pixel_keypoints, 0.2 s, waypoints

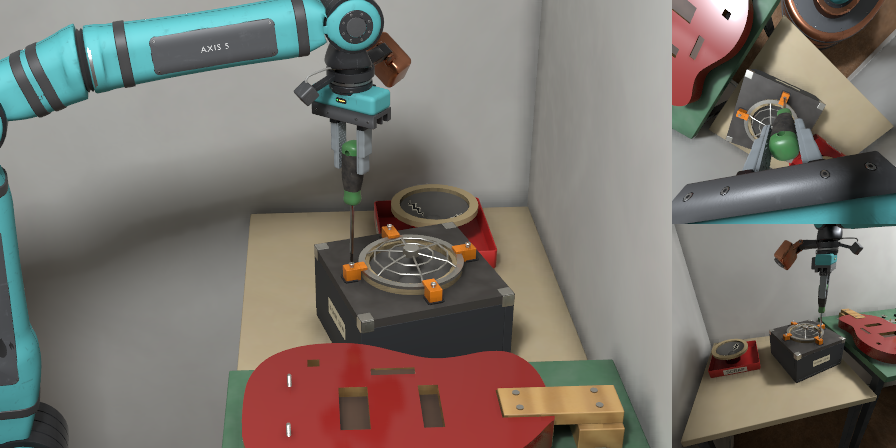R 24 -93 1681, 2 89 46, -81 -26 53, 31. Base. Camera 1814, -2 -88 -47

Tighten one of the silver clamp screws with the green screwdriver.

R515293500529405508501406492 B501501500
